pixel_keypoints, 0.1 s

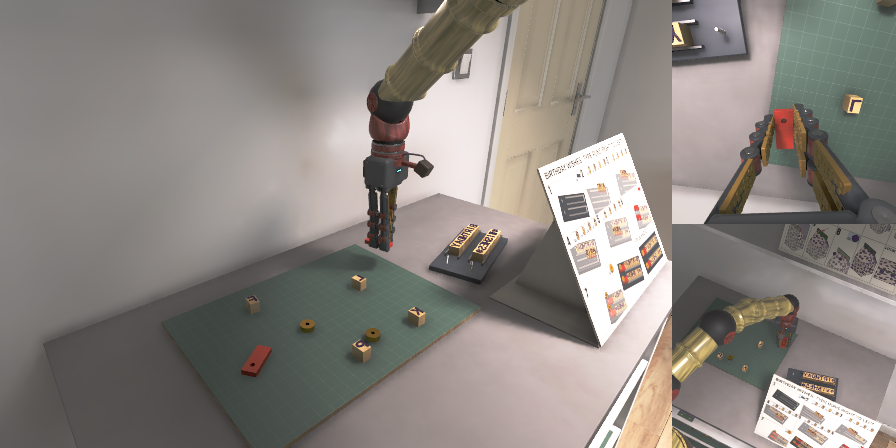R 101 28 850, 1 91 41, -60 33 -73, 24. Base. Camera 445, -1 -91 -40

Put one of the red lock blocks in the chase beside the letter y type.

R565439499569516491555523507 B500500500
